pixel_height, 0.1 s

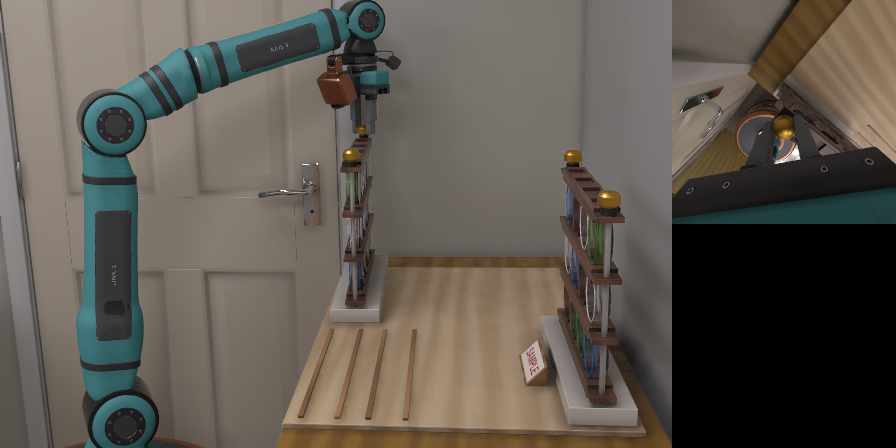R 51 239 1871, 0 100 0, 73 0 -68, 28. Camera 560, -1 23 97, 100 3 0

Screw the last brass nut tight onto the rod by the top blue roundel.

R363127321500505500487
